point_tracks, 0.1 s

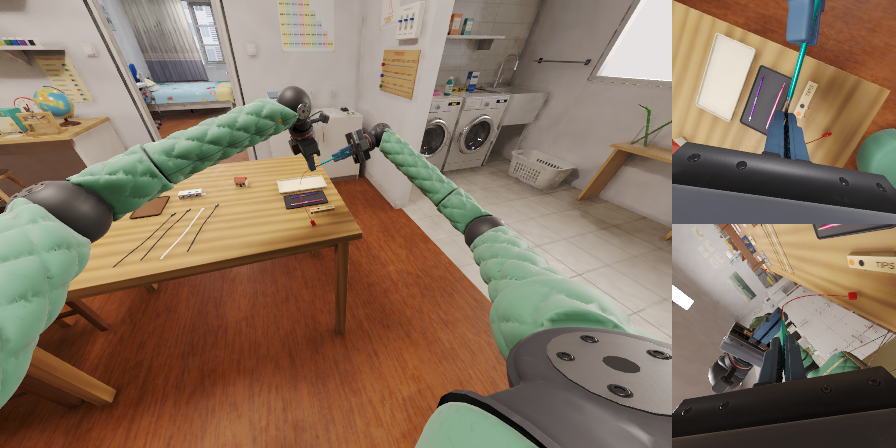R 2 -233 779, -81 49 -33, 37 86 36, 6. L -82 -194 752, 12 53 84, 46 72 -52, 3. Camera 486, 0 -79 -61
0: (362.1, 143.2, 0.819)
1: (334.3, 152.3, 0.774)
2: (337.0, 159.5, 0.784)
10: (301.9, 134.3, 0.652)
11: (312.1, 167.2, 0.746)
12: (309.3, 163.1, 0.758)

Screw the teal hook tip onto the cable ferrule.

0: (363.7, 146.4, 0.820)
1: (334.2, 153.4, 0.781)
2: (337.7, 159.5, 0.777)
10: (301.9, 134.3, 0.652)
11: (312.0, 166.9, 0.747)
12: (309.6, 163.4, 0.758)
